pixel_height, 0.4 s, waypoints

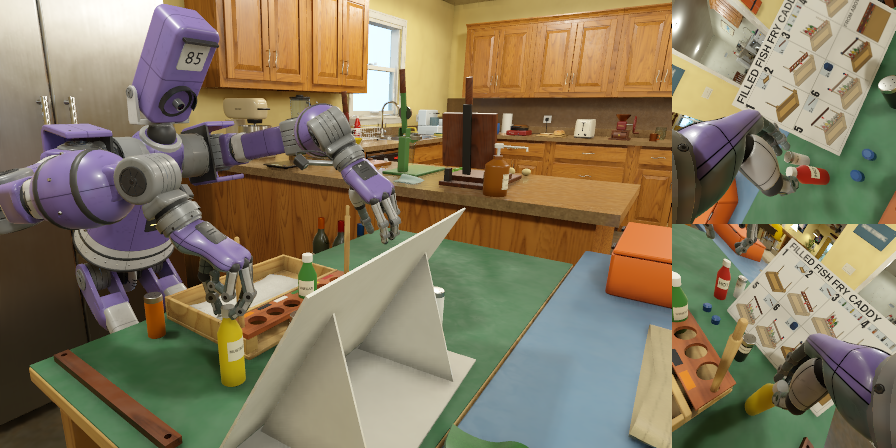R -160 297 615, 0 100 0, 97 0 -24, 12, tips 15 30 124, 25 57 126, 7 58 125, -10 43 56. L 83 234 823, 27 95 18, -53 -1 85, 40, tips 15 -19 124, 24 -75 126, 7 -74 126, -10 -40 66. Base. Camera 424, 0 26 97, 100 -1 0

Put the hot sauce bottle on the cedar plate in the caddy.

R228306127500500500488t502520493i497489496m499491496r500500500 L394240168504501493501t500500501i500500500m500500500r500500499
